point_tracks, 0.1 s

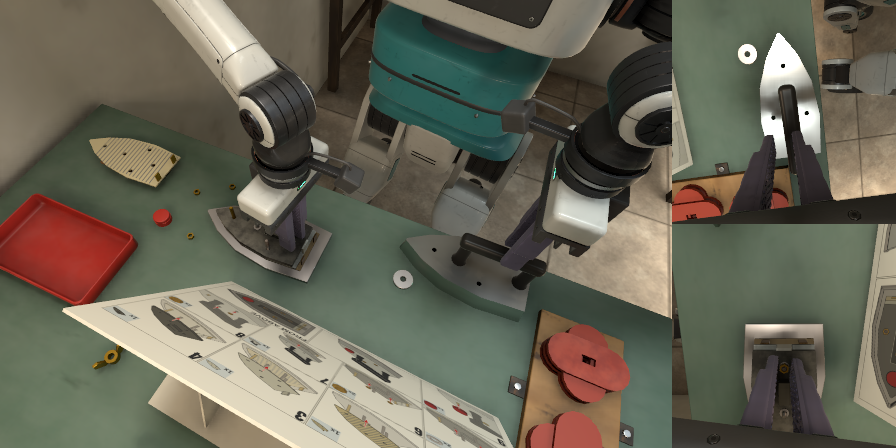R -68 19 620, -4 52 85, -53 71 -46, 15. L 237 36 526, -4 52 86, 40 -78 49, 21. Base. Camera 580, 4 -52 -86
0: (286.2, 190.2, 0.517)
1: (297.9, 227.3, 0.628)
2: (284.6, 243.8, 0.612)
10: (562.1, 198.6, 0.423)
11: (516.9, 238.0, 0.535)
12: (511.4, 262.9, 0.516)
base: (0.000, 0.000, 0.000)

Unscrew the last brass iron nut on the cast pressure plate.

0: (286.0, 190.8, 0.517)
1: (298.1, 231.1, 0.624)
2: (284.1, 241.0, 0.614)
10: (562.1, 198.5, 0.423)
11: (516.9, 237.9, 0.535)
12: (511.4, 262.8, 0.516)
